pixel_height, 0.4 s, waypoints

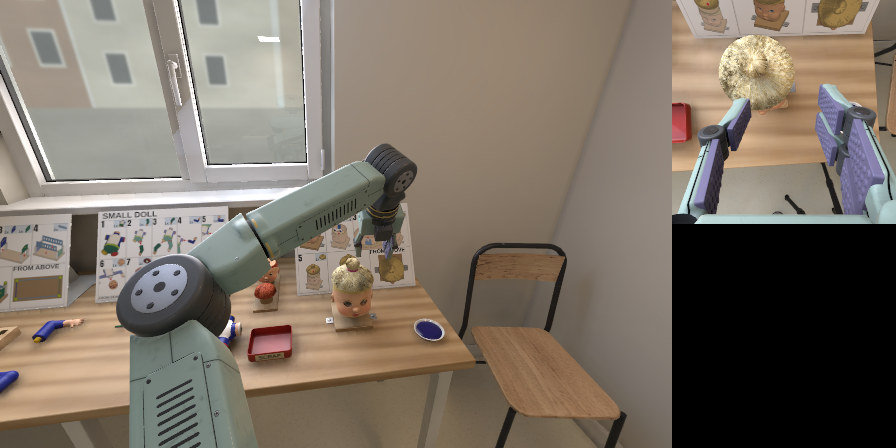R 89 309 579, -1 88 48, 100 -4 9, 58. Base. Head -8 23. Camera 583, 0 39 92, 100 0 0

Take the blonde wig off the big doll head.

R349245250512517505494
